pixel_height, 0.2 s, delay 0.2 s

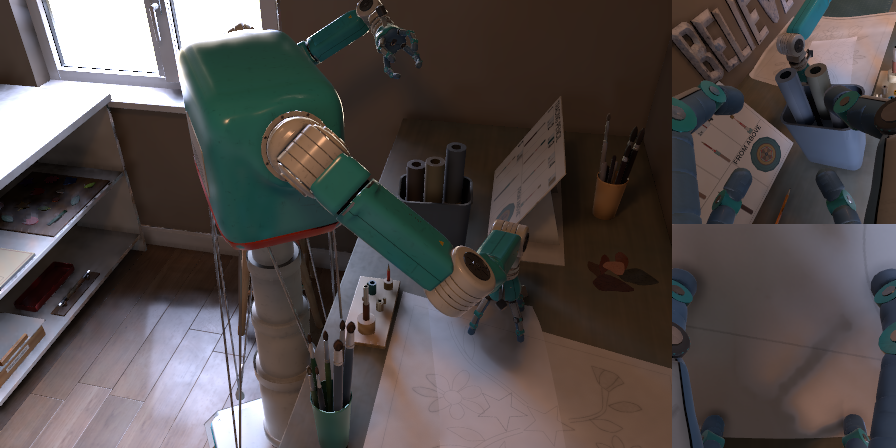R 322 1016 1028, -2 100 -7, -52 5 85, 126, tips 0 -73 123, 72 0 123, 0 74 123, -74 0 123. L 151 608 1526, 34 30 -89, -81 -38 -44, 69, tips 0 41 123, 41 0 123, 0 -41 123, -41 0 123. Base. Camera 1031, -2 59 81, 100 4 0

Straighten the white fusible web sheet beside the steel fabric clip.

R495313030498500502500t500500500i500500500m500500500r510500503 L405061422500500500501t500501500i500500500m500500500r500500500 B500500500
